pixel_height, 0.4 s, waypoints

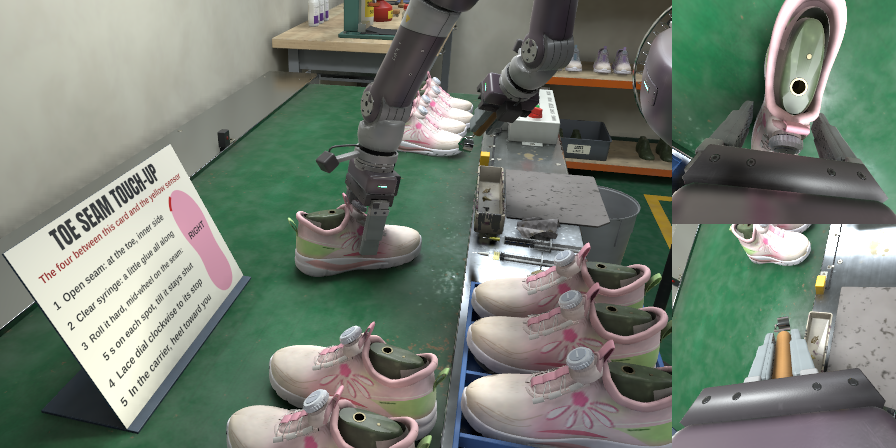R 283 353 1101, -24 75 61, 97 21 12, 22. L 38 473 874, -17 98 -6, -31 0 95, 83. Base. Camera 512, 0 46 89, 100 0 0

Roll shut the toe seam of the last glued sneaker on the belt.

R491125154507506496490 L360228049500499500500 B500500500
